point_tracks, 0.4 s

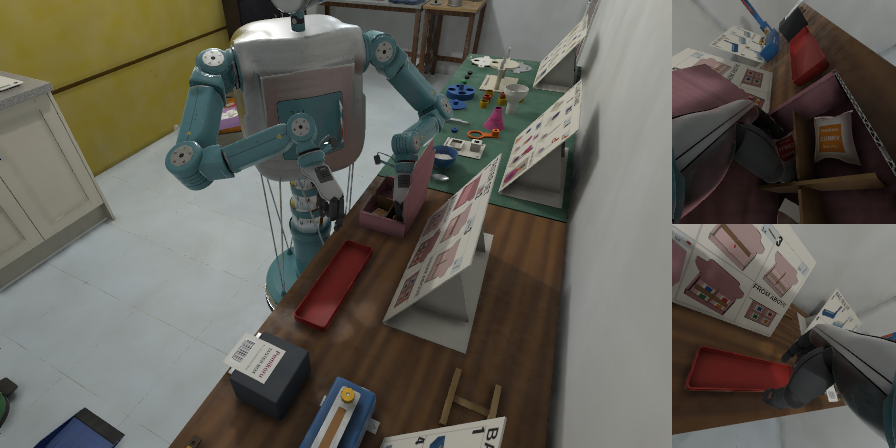R -16 -12 947, -2 82 57, 52 50 -69, 34, tips 15 13 124, 15 80 125, 6 44 74. L 191 -16 1166, 5 81 58, 10 -58 81, 27, tips 15 -15 125, 15 -69 125, 6 -44 71. Base. Camera 772, -2 -76 -65
0: (329.3, 174.6, 0.878)
1: (323.1, 212.9, 0.966)
2: (334.2, 223.8, 0.928)
3: (0.015, 0.013, 0.124)
4: (0.015, 0.080, 0.125)
5: (0.006, 0.044, 0.074)
10: (400.1, 182.9, 1.096)
11: (398.1, 213.3, 1.184)
12: (398.7, 222.1, 1.147)
13: (0.015, -0.015, 0.125)
14: (0.015, -0.069, 0.125)
15: (0.006, -0.044, 0.071)
base: (0.000, 0.000, 0.000)

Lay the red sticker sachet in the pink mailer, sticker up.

0: (329.3, 174.7, 0.878)
1: (323.1, 212.9, 0.966)
2: (334.2, 223.8, 0.928)
10: (400.3, 183.1, 1.095)
11: (398.2, 212.7, 1.187)
12: (398.9, 223.1, 1.143)
13: (0.015, -0.013, 0.125)
14: (0.015, -0.082, 0.125)
15: (0.006, -0.044, 0.074)
